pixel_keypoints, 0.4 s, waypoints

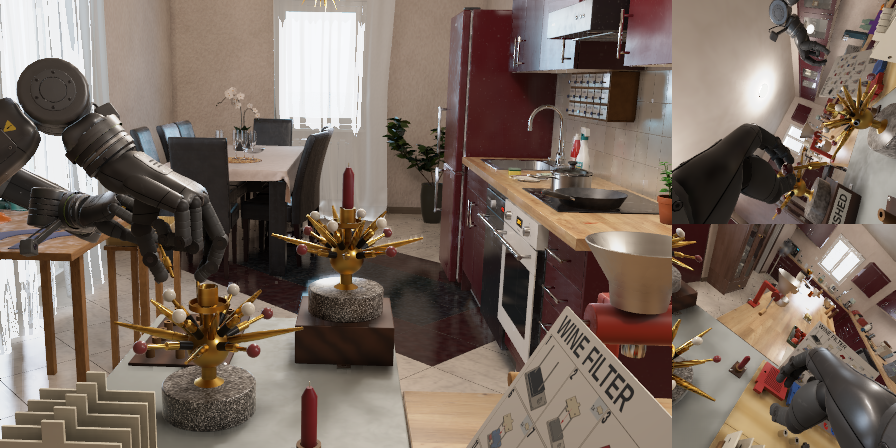R -172 50 776, 7 98 20, 100 -7 0, 30, tips 15 25 124, 24 69 126, 6 70 125, -10 40 66, -22 39 59. L -309 22 1185, 86 51 8, -41 57 72, 11, tips 15 -33 124, 24 -58 126, 6 -60 125, -10 -43 57, -22 -41 52. Base. Camera 1391, 2 -98 -20

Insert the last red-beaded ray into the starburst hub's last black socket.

R333406500325568500366564500t500500500i500500500m500500500r500500500l500500500 L246571456317601435317586445t501492498i499505498m500503499r500500500l500500500 B500500500
